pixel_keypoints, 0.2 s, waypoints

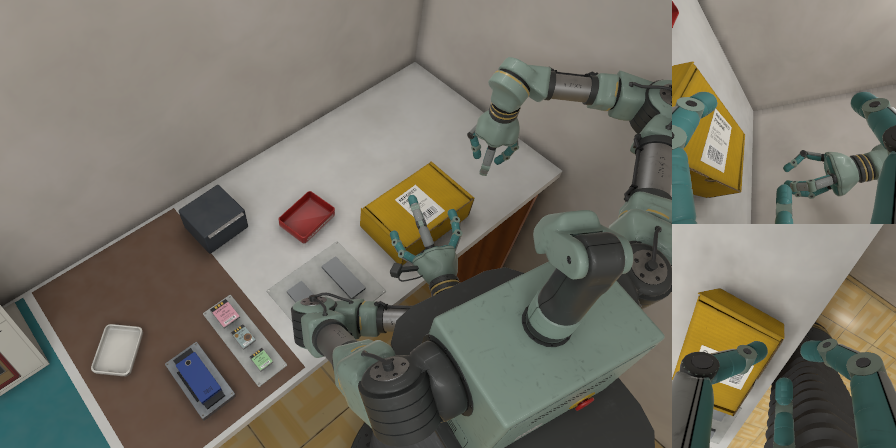R 345 -145 1309, 0 56 83, 64 64 -43, 38, tips 0 -26 147, 23 13 146, -23 14 147. L 177 -12 1202, -22 -83 50, -31 -43 -85, 133, tips 0 75 146, 65 -37 146, -65 -37 147. Base. Camera 1195, 0 -56 -83

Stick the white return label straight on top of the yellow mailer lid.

done
